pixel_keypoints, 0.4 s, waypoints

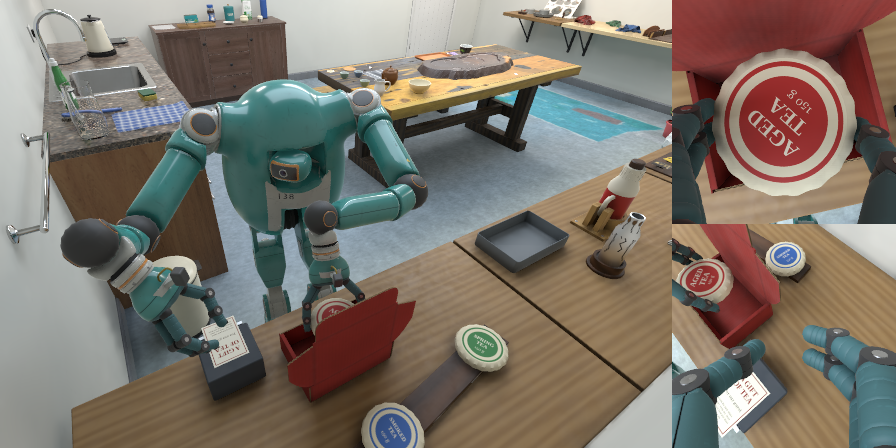R -211 185 631, 64 67 38, -16 60 -79, 32, tips 0 -25 145, 12 24 146, -12 24 146. L 0 212 833, 14 97 22, -97 18 -19, 114, tips 0 66 146, 12 -65 147, -12 -65 147. Base. Camera 797, 2 -79 -62

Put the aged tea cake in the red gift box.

R319596499384639502369680495t500500500i500500500m500500500 L492583514473665515523646511t500488502i500511502m500510502 B500500500
